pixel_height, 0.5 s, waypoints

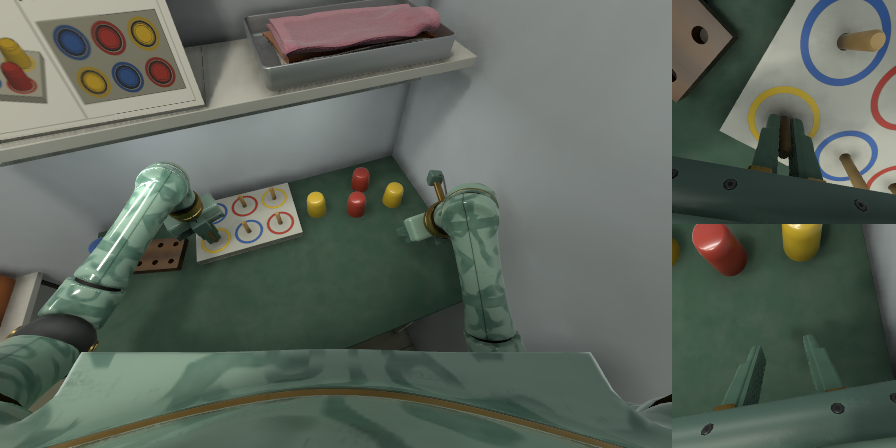R 180 504 300, -15 91 39, 94 0 35, 40. L -324 559 310, 0 100 1, 77 -1 64, 11. Base. Head 0 58. Camera 605, 0 85 53, 100 0 0

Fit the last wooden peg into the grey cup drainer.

R410228101 L213237037500500500489 B500500500
